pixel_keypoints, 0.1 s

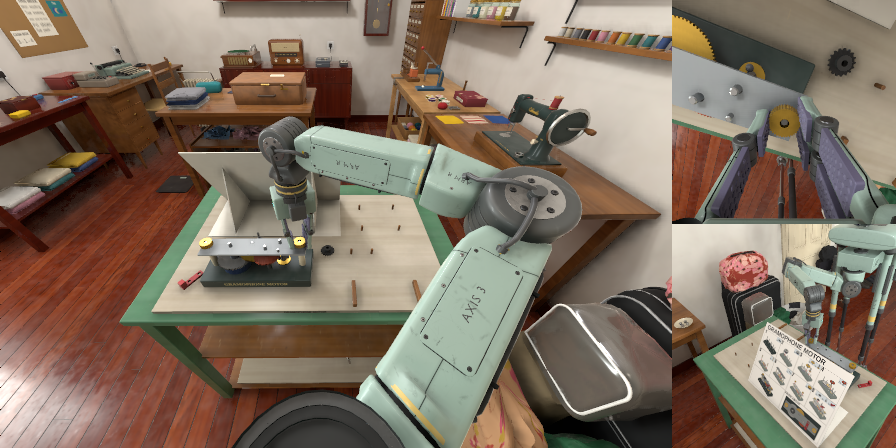R -90 38 589, 0 75 67, 94 -23 26, 25. Camera 1316, 0 -74 -67

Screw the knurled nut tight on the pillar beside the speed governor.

R457462501458520513466523489
